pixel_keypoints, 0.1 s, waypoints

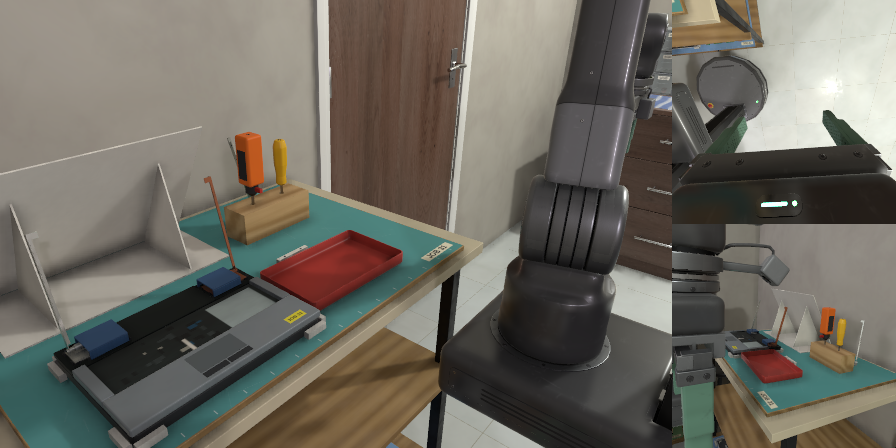R 560 -142 1029, 1 90 43, 67 -32 67, 110. Base. Camera 1325, -1 -90 -43

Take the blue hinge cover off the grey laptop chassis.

R787304494767403508780387482 B500500500
